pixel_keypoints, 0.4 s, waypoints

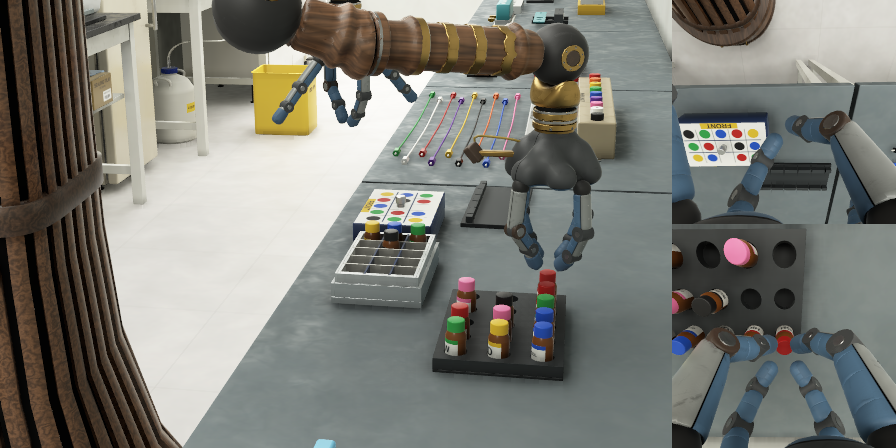R 300 42 1578, 2 95 30, 84 -18 51, 29, tips 0 -24 178, 24 0 178, 0 24 179, -24 0 179. L 21 -201 2076, 3 95 31, -53 -25 81, 12, tips 0 16 179, 146 0 158, 0 -16 179, -146 0 158. Camera 625, -2 -95 -31

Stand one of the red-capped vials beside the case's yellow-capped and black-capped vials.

R713445504694571504723560505t500500500i500500500m500500500r501500500 L509241500507335499514340501t500500500i500500500m500500500r500500500
